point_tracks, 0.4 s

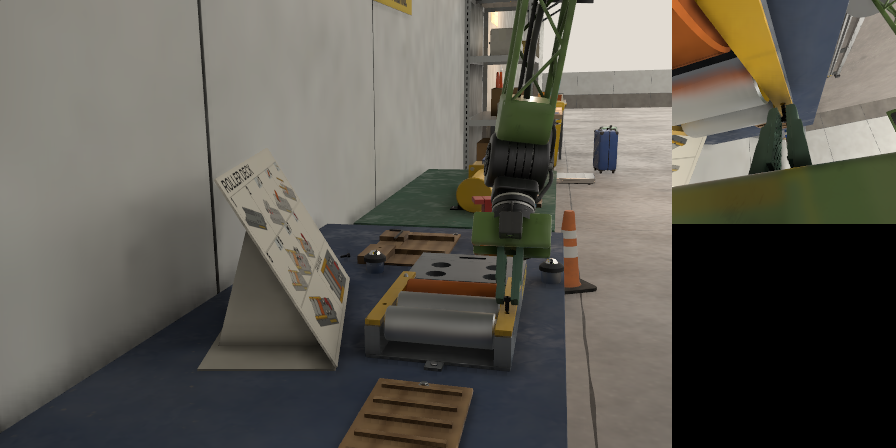R 242 115 957, -17 88 -45, 95 3 -30, 9. Base. Camera 384, -3 -98 -21
0: (510.9, 229.8, 1.012)
1: (495.7, 303.9, 0.962)
2: (516.5, 305.3, 0.953)
base: (0.000, 0.000, 0.000)

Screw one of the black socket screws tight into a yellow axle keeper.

0: (510.6, 232.8, 1.013)
1: (496.4, 307.0, 0.963)
2: (515.3, 308.3, 0.955)
